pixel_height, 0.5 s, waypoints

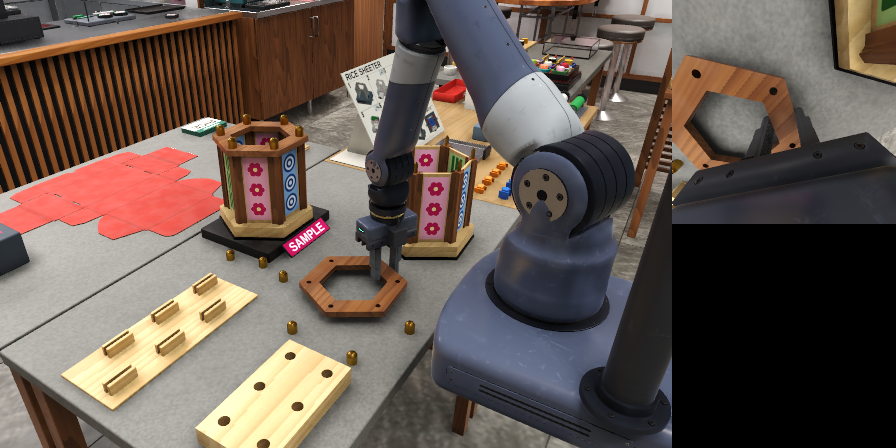R 92 600 873, 0 100 0, 87 0 50, 32. Base. Camera 628, 0 49 87, 100 1 0

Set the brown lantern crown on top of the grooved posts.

R396194183500501500468 B500500500
